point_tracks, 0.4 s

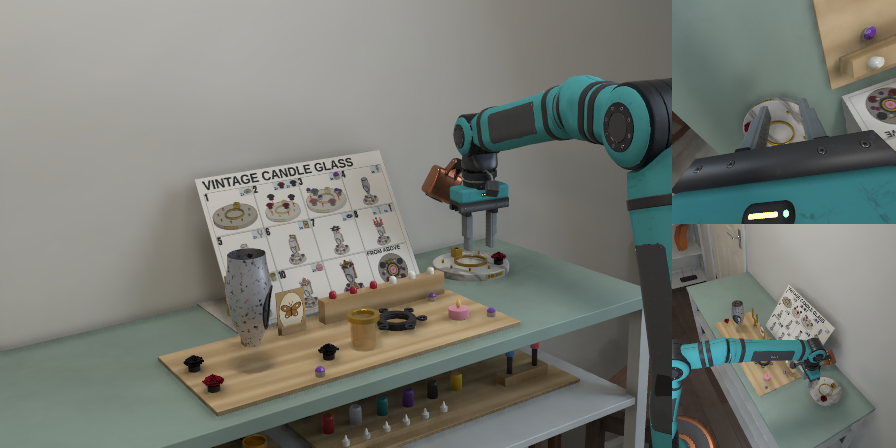R 292 38 1819, 4 96 27, -93 14 -34, 40. Camera 1424, -4 -96 -27
0: (478.2, 184.4, 1.787)
1: (491.0, 239.6, 1.830)
2: (465.3, 243.9, 1.809)

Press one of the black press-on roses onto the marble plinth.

0: (446.7, 191.6, 1.679)
1: (462.8, 251.3, 1.715)
2: (430.9, 253.9, 1.707)
